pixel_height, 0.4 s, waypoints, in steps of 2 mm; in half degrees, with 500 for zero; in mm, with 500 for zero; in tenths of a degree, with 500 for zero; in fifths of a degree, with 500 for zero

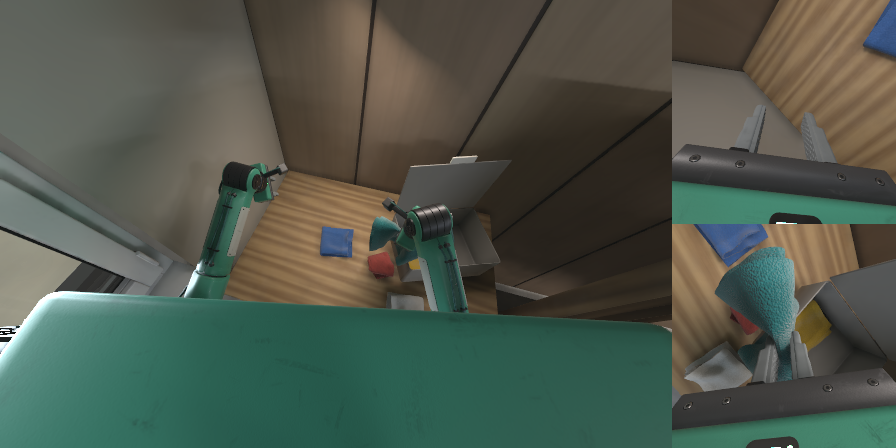R 206 600 341, 2 92 39, 48 -36 80, 14. L -219 597 524, 11 82 57, 19 54 -82, 42. Base. Head 3 58. Camera 1703, 0 85 53, 100 0 0

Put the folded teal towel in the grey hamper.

R427224551499554515495 L272186553 B500500500 E499500
